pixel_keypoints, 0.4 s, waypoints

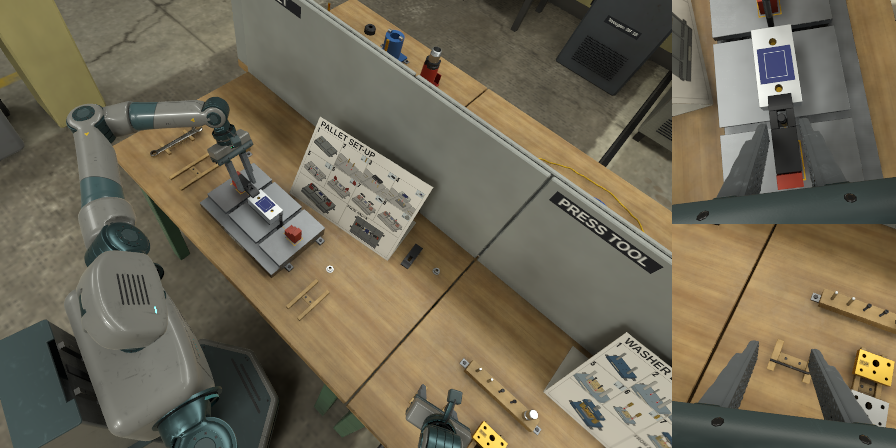R 241 426 1011, 20 5 98, 84 50 -19, 62. L -293 -132 1360, 19 72 67, -69 58 -42, 38. Base. Camera 1239, 10 -50 -86

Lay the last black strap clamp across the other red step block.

R599790500 L397389493401443492418427495 B500500500
